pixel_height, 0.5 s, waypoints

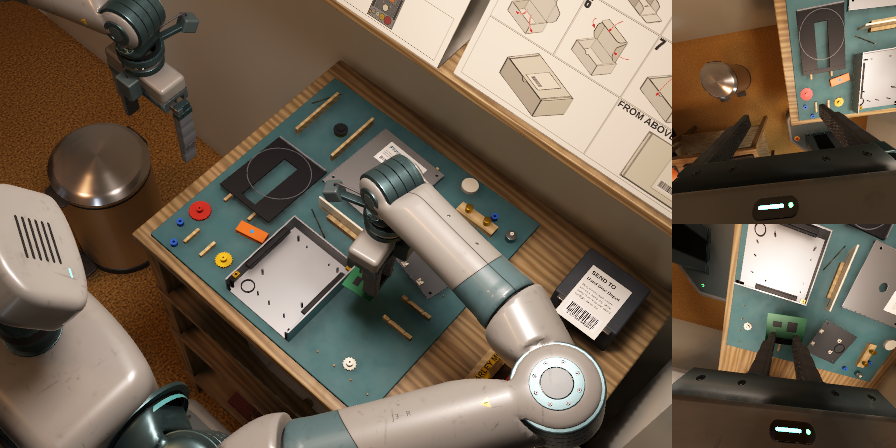R 102 1195 608, 0 100 -1, 56 1 83, 31. L -256 1146 852, 0 100 -1, 74 0 -67, 128. Base. Camera 1331, 3 86 51, 100 -3 0

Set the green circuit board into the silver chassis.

R331247086501376500471 L159129186 B500500500
